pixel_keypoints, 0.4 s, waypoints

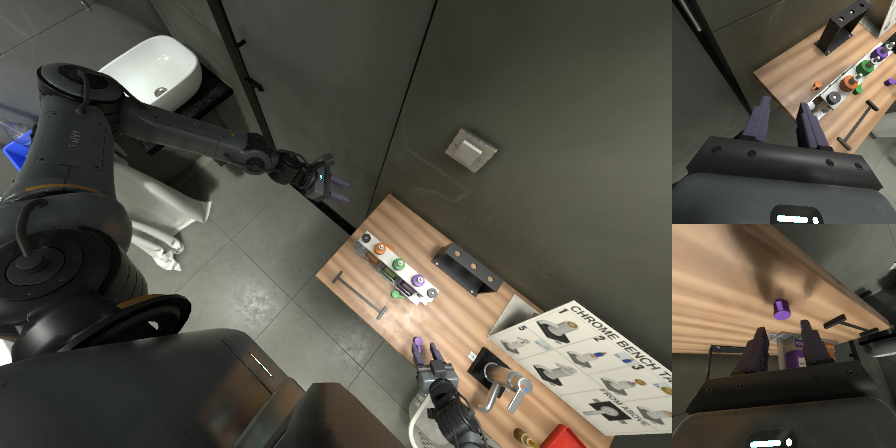R 267 383 772, -4 -33 94, -100 5 -2, 46. L 22 -96 771, 74 23 63, -2 95 -32, 38. Base. Camera 1814, 0 -32 -95

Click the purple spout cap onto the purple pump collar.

R596723565592673556571674556 L475432500 B500500500
